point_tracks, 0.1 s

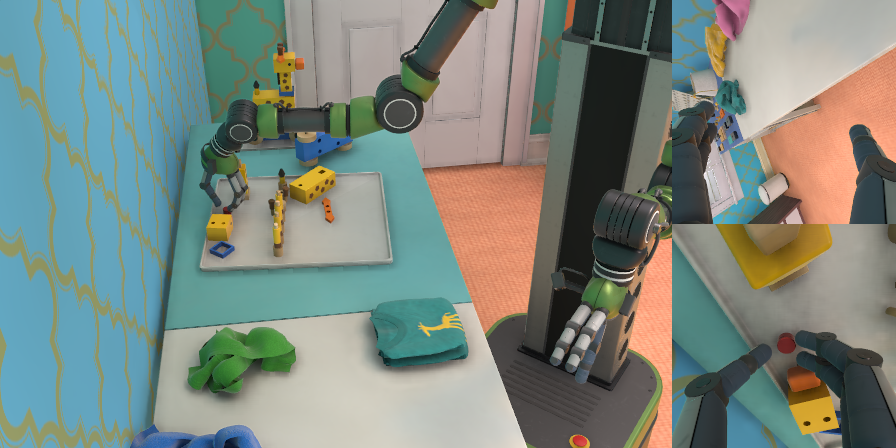R -264 -52 1866, 3 83 56, 94 17 -31, 23, tips 0 -21 146, 12 19 146, -12 19 146. L 359 215 1178, -43 90 -11, 43 31 85, 126, tips 0 75 145, 12 -74 147, -12 -74 147. Base. Camera 1029, -4 -83 -56
0: (218.4, 157.0, 1.798)
1: (216.2, 199.6, 1.872)
2: (232.2, 202.5, 1.859)
3: (0.000, -0.021, 0.146)
4: (0.012, 0.019, 0.146)
5: (-0.012, 0.019, 0.146)
10: (604.7, 293.6, 1.191)
11: (581.4, 373.1, 1.240)
12: (564.6, 357.8, 1.116)
13: (0.000, 0.075, 0.145)
14: (0.012, -0.074, 0.147)
15: (-0.012, -0.074, 0.147)
base: (0.000, 0.000, 0.000)

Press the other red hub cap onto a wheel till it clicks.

0: (218.8, 160.6, 1.803)
1: (218.3, 203.2, 1.876)
2: (230.9, 205.6, 1.865)
3: (0.000, -0.015, 0.145)
4: (0.012, 0.016, 0.146)
5: (-0.012, 0.015, 0.146)
10: (604.6, 293.7, 1.191)
11: (581.3, 373.2, 1.240)
12: (564.4, 357.9, 1.116)
